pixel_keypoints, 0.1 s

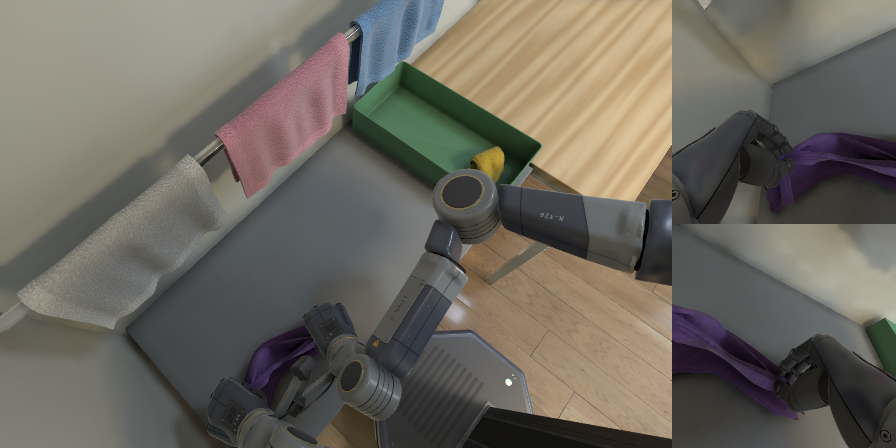R -31 218 719, -5 40 91, -47 -82 34, 1, tips 16 43 122, 21 58 125, 4 58 124, -12 54 121, -27 56 109. L -149 293 631, 2 33 95, 93 34 -14, 1, tips 16 -42 123, 20 -58 125, 4 -58 125, -13 -54 121, -27 -55 109. Camera 775, -3 -40 -92

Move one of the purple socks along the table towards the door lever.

R485650501486668502482658500t500506498i500495499m500499499r500500500l500500500 L394765502418754502410748501t500494497i500506498m500501500r500499500l500500500
